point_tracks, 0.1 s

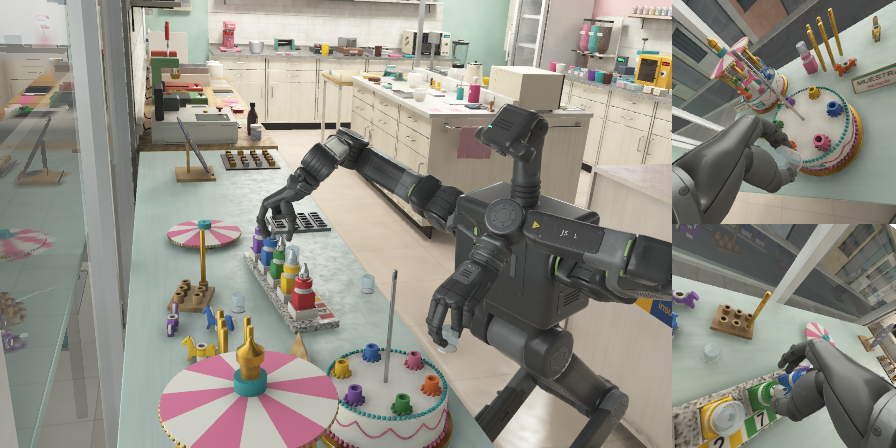R -144 26 1555, -4 94 34, -91 -17 38, 44, tips 12 17 124, 24 76 126, 6 76 125, -10 41 60, -22 40 55. L 198 195 1117, -5 94 34, 78 -18 60, 26, tips 15 -26 124, 23 -67 125, 6 -68 125, -10 -43 56, -22 -41 51. Base. Camera 724, 5 -94 -35
0: (276.6, 186.7, 1.514)
1: (287.8, 235.9, 1.543)
2: (265.1, 231.3, 1.567)
3: (0.012, 0.017, 0.124)
4: (0.024, 0.076, 0.126)
5: (0.006, 0.076, 0.125)
6: (-0.010, 0.041, 0.060)
7: (-0.022, 0.040, 0.055)
10: (455.1, 271.3, 1.076)
11: (456.3, 329.8, 1.131)
12: (438.7, 337.2, 1.103)
13: (0.015, -0.026, 0.124)
14: (0.023, -0.067, 0.125)
15: (0.006, -0.068, 0.125)
16: (-0.010, -0.043, 0.056)
17: (-0.022, -0.041, 0.051)
base: (0.000, 0.000, 0.000)

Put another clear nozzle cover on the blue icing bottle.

0: (261.8, 197.5, 1.483)
1: (275.8, 245.2, 1.526)
2: (247.7, 245.0, 1.520)
3: (0.014, 0.016, 0.124)
4: (0.024, 0.079, 0.126)
5: (0.006, 0.079, 0.125)
6: (-0.010, 0.040, 0.064)
7: (-0.021, 0.039, 0.057)
10: (454.7, 271.6, 1.076)
11: (453.2, 331.3, 1.126)
12: (441.3, 336.3, 1.108)
13: (0.016, -0.044, 0.119)
14: (0.022, -0.057, 0.122)
15: (0.006, -0.058, 0.121)
17: (-0.021, -0.041, 0.051)
